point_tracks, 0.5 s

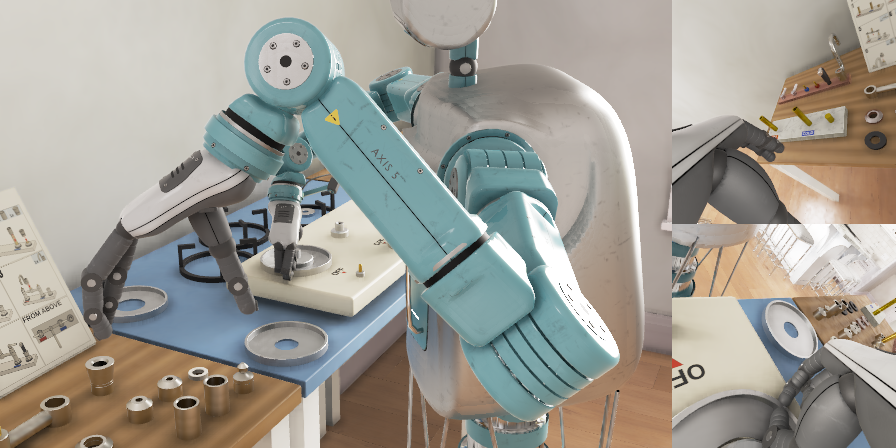R -87 97 1501, 0 92 40, -13 39 -91, 0, tips 18 35 106, 19 55 109, 7 45 63. L -132 70 680, 2 94 33, 97 -9 23, 96, tips 15 12 123, 21 -106 124, 4 -106 125. Base. Camera 628, -2 -95 -33
0: (286.5, 215.8, 1.454)
1: (288.8, 273.7, 1.510)
2: (286.8, 278.6, 1.492)
3: (0.018, 0.035, 0.106)
4: (0.019, 0.055, 0.109)
5: (0.007, 0.045, 0.063)
10: (163.2, 168.0, 0.640)
11: (244.9, 299.8, 0.693)
12: (103.1, 316.3, 0.666)
13: (0.015, 0.012, 0.123)
14: (0.021, -0.106, 0.124)
15: (0.004, -0.106, 0.125)
base: (0.000, 0.000, 0.000)

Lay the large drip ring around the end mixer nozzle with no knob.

0: (286.5, 215.8, 1.454)
1: (289.6, 271.8, 1.518)
2: (286.0, 280.6, 1.485)
3: (0.017, 0.023, 0.107)
4: (0.018, 0.064, 0.107)
5: (0.007, 0.043, 0.073)
10: (163.3, 167.7, 0.640)
11: (245.0, 299.5, 0.693)
12: (103.2, 315.9, 0.666)
